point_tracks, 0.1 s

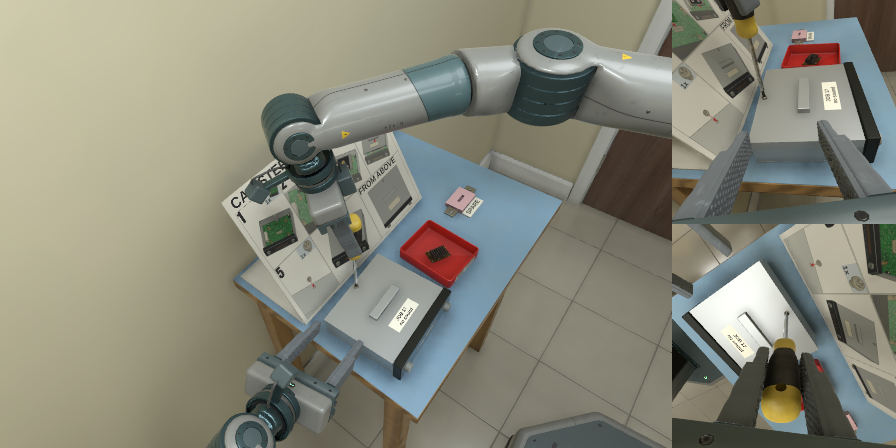R 24 28 773, 31 57 76, -21 -74 64, 32. L -1 196 770, 45 -32 83, 88 33 -35, 70. Base. Camera 815, -7 -64 -77
0: (326.6, 195.9, 0.682)
1: (352.8, 251.6, 0.756)
2: (345.7, 228.1, 0.790)
10: (297.5, 381.7, 0.670)
11: (358.2, 349.9, 0.755)
12: (311.4, 327.8, 0.786)
base: (0.000, 0.000, 0.000)

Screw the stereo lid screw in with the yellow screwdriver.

0: (328.6, 186.5, 0.697)
1: (347.0, 243.2, 0.771)
2: (352.1, 234.5, 0.782)
10: (297.4, 381.8, 0.670)
11: (358.1, 350.0, 0.755)
12: (311.4, 327.9, 0.786)
